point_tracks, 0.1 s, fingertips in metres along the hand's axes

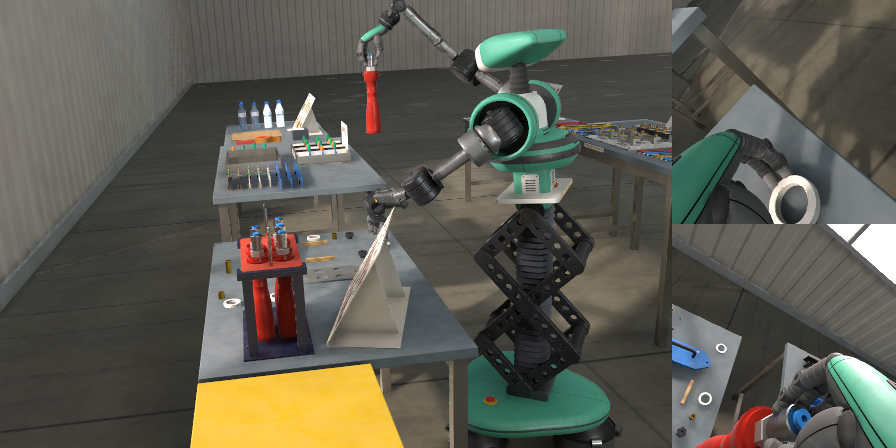R 128 -588 2481, 5 96 29, -99 2 13, 20, tips 15 30 124, 21 66 125, 4 66 125, -12 61 122, -27 63 109. L 174 69 2532, 5 96 28, -13 29 -95, 45, tips 16 -18 124, 23 -78 125, 6 -77 125, -10 -40 60, -21 -40 55. Base. Camera 799, -5 -96 -28
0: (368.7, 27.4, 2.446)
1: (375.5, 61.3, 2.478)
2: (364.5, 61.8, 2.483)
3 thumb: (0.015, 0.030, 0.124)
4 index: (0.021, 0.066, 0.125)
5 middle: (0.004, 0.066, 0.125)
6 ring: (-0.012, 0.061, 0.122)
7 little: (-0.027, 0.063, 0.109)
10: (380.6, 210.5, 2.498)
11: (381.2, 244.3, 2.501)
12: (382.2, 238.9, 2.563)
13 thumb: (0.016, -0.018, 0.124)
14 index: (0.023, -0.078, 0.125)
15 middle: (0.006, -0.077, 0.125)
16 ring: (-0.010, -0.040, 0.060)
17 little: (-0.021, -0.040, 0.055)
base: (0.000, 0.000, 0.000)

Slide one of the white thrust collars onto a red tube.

0: (368.8, 27.0, 2.445)
1: (373.6, 61.0, 2.478)
2: (366.7, 61.4, 2.481)
3 thumb: (0.017, 0.052, 0.117)
4 index: (0.020, 0.050, 0.121)
5 middle: (0.004, 0.058, 0.122)
6 ring: (-0.013, 0.061, 0.122)
7 little: (-0.027, 0.062, 0.109)
10: (380.7, 210.7, 2.498)
11: (381.4, 243.9, 2.508)
12: (382.2, 239.7, 2.555)
13 thumb: (0.016, -0.032, 0.122)
14 index: (0.023, -0.070, 0.124)
15 middle: (0.006, -0.069, 0.123)
16 ring: (-0.010, -0.040, 0.058)
17 little: (-0.021, -0.041, 0.053)
